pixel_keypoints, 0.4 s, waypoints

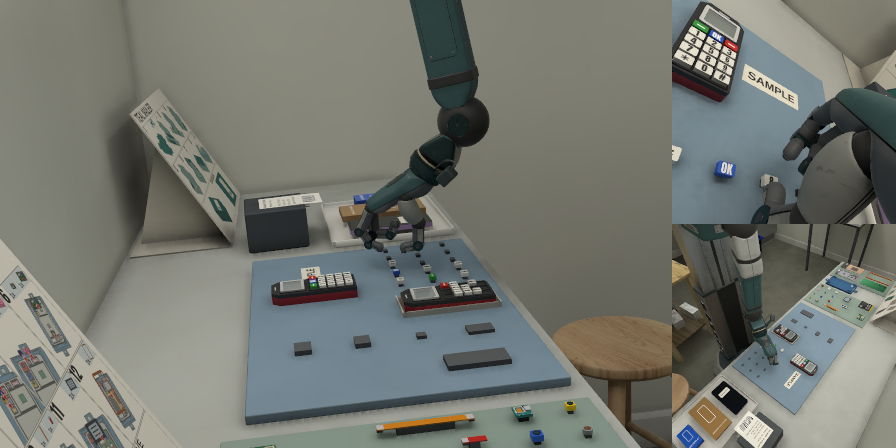R 88 46 1364, 6 96 29, -95 -4 32, 14, tips 18 26 107, 18 67 108, 7 43 74. Camera 1249, -9 -96 -26

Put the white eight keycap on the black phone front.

R551452509567562509543560510t500500500i500500500m500500499
